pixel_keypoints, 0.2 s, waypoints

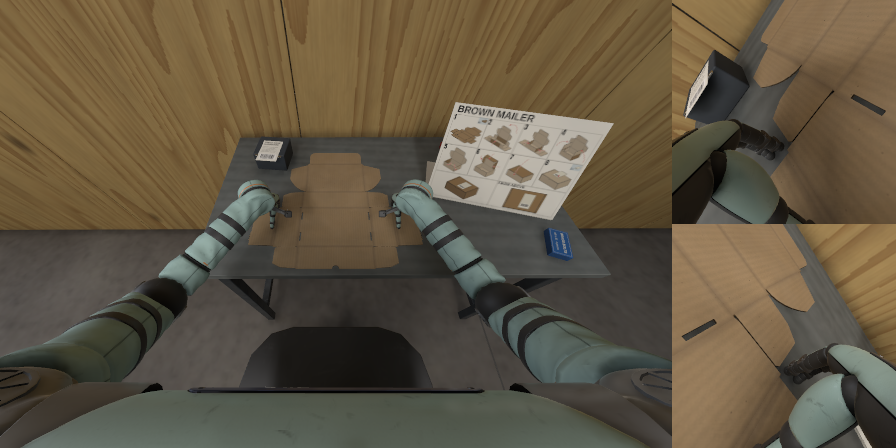R 204 -33 759, 12 61 78, 0 -79 61, 81, tips 13 -10 103, 18 89 104, 2 91 104. L -208 -32 758, -12 61 78, 0 79 -61, 81, tips 13 10 103, 18 -89 104, 3 -90 104. Base. Head 0 53. Camera 1426, 0 -56 -83

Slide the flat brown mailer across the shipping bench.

R562450494561507491556473494t500500500i500500500m502498502 L434452494436508492441474494t500500500i500500500m501502502 B500500500 E500501
